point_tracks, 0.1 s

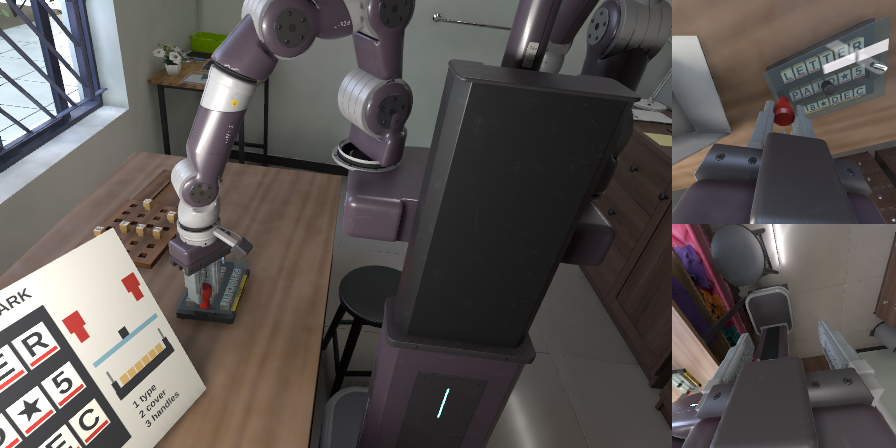R 428 -195 1081, -10 83 54, 99 12 -1, 94. L -242 121 846, -10 83 55, 60 -39 70, 29. Base. Camera 661, 10 -83 -54
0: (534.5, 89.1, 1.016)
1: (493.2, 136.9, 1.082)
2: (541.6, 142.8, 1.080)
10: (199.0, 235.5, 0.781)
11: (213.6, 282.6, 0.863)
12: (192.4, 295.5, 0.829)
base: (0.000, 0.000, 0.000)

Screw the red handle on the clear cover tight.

0: (534.4, 89.0, 1.016)
1: (493.2, 136.8, 1.082)
2: (541.6, 142.7, 1.081)
10: (198.7, 235.7, 0.781)
11: (214.6, 286.5, 0.855)
12: (191.0, 291.7, 0.838)
